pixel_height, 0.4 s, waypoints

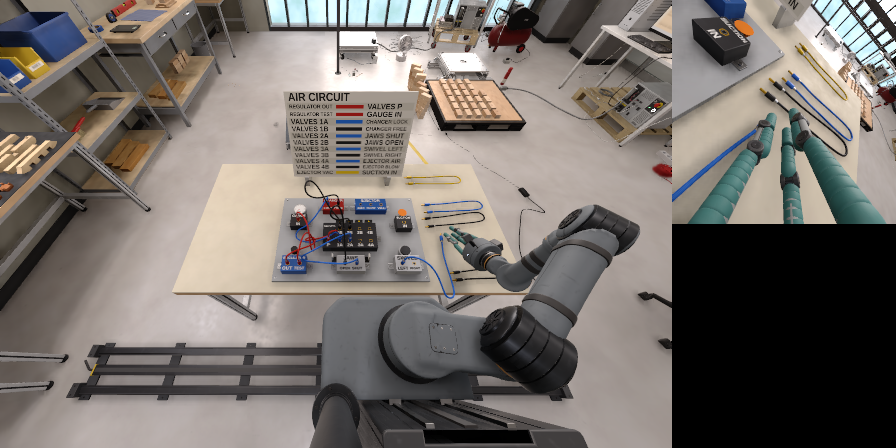R 471 791 465, -15 55 82, 5 -83 56, 24. Base. Head 0 57. Camera 841, 0 84 54, 100 0 0

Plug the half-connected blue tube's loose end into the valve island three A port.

R447235037497528514500 B500500500
